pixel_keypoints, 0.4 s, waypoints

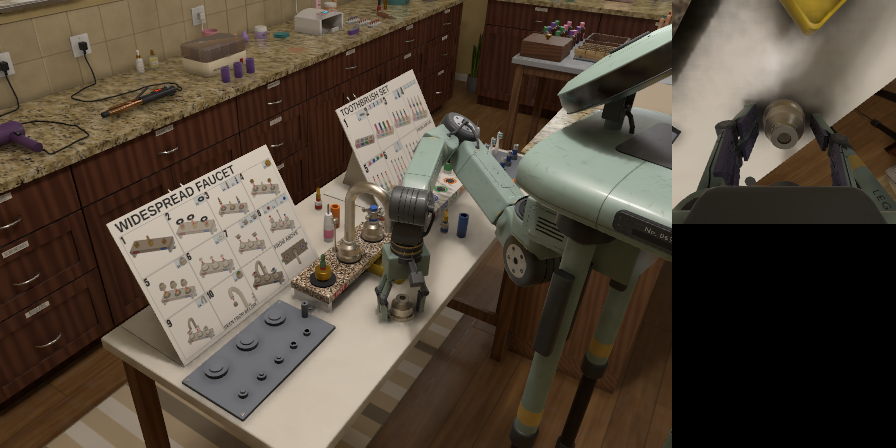R 138 173 1190, 0 85 53, 98 -9 15, 68. Base. Camera 1664, 0 -84 -54

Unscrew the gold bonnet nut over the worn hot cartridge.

R570507465546580474585582460 B500500500
